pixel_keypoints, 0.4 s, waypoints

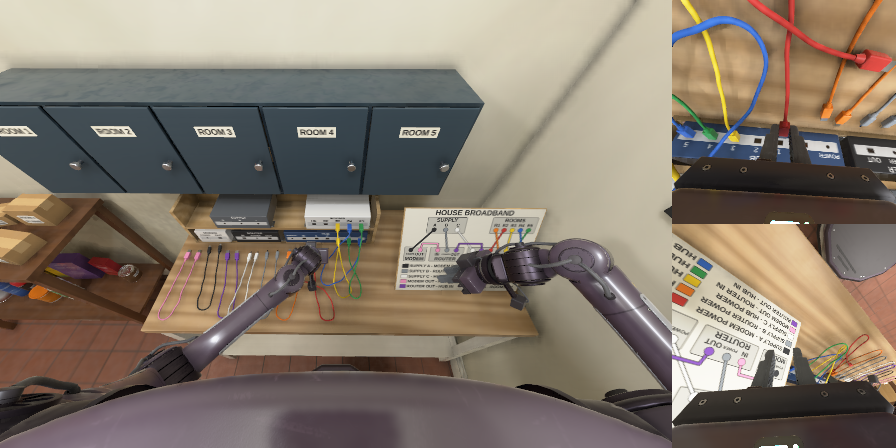R 309 143 630, -32 29 90, -72 54 -43, 25. L -79 105 819, 0 3 100, -100 1 0, 14. Base. Head 0 52. Camera 768, 0 -61 -79

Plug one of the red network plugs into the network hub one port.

R647567499 L476538527477533524482533523
